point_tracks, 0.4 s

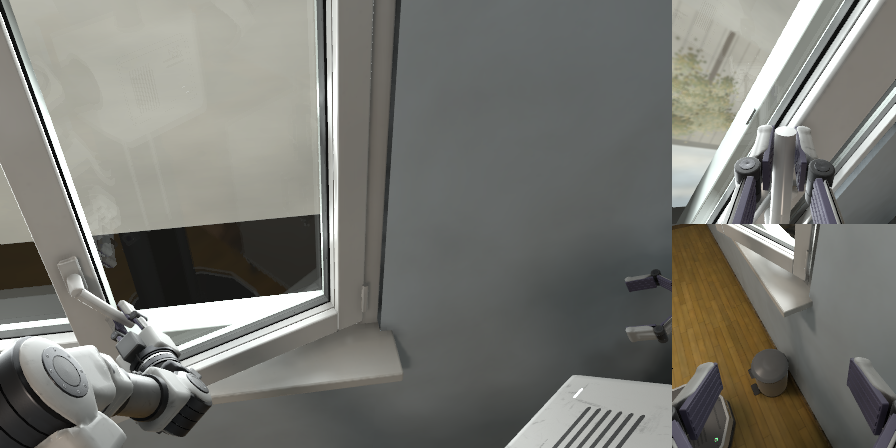R 476 139 1030, -80 21 56, 31 -65 69, 96. L -342 148 1005, -59 -45 67, -67 74 -10, 16. Camera 2099, -1 -75 -66
0: (709.3, 297.0, 0.963)
1: (626.6, 335.4, 0.990)
2: (625.7, 282.5, 1.070)
10: (150.5, 360.2, 0.925)
11: (112.9, 323.9, 1.003)
12: (128.6, 307.2, 1.007)

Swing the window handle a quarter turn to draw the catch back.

0: (709.7, 297.0, 0.965)
1: (627.1, 335.2, 0.991)
2: (626.0, 282.4, 1.072)
10: (163.8, 341.2, 0.913)
11: (133.6, 303.3, 1.000)
12: (139.0, 292.5, 0.997)
